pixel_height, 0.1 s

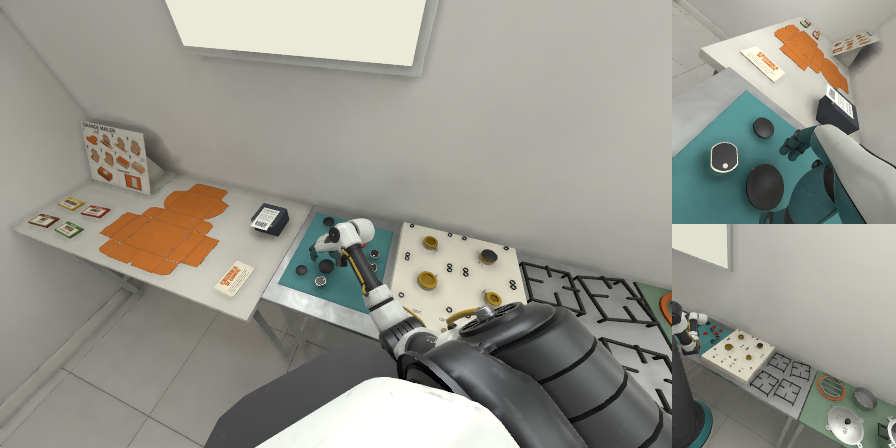R -37 706 440, -1 100 1, -95 -1 32, 71, tips 15 4 125, 23 90 126, 7 90 125, -10 40 66, -22 39 60. Base. Head -26 49. Camera 760, 0 75 66, 100 0 0

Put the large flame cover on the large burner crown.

R325260049500500500499t500499500r500500500l500500500 B500500500
